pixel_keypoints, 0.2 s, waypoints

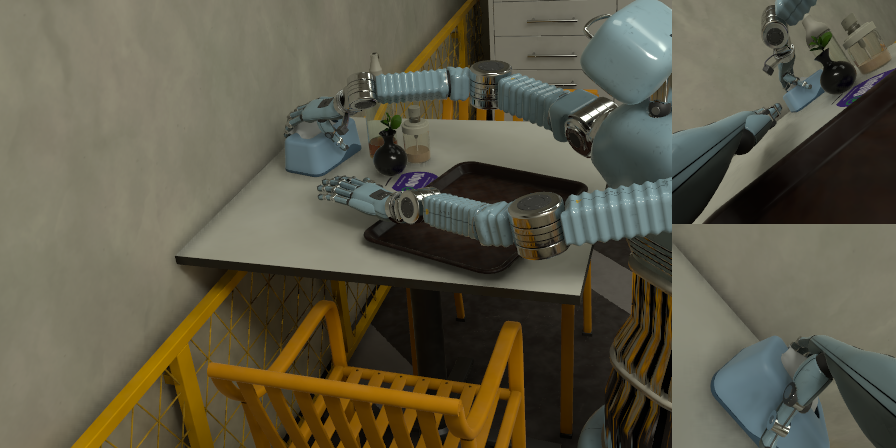R -43 -209 2140, 22 66 72, -84 -24 48, 108, tips 16 14 123, 27 178 116, 6 182 122, -14 179 114, -37 171 86. L 67 -6 1886, -5 70 72, 65 57 -51, 54, tips 57 -140 61, 29 -204 87, 5 -218 92, -20 -206 88, -44 -175 77. Camera 871, -12 -88 -47

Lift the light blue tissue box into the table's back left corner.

R470322500t500500500i500500500m500500500r500499501l500500500 L533436501539508502519482500t500499500i500500500m500500500r500500500
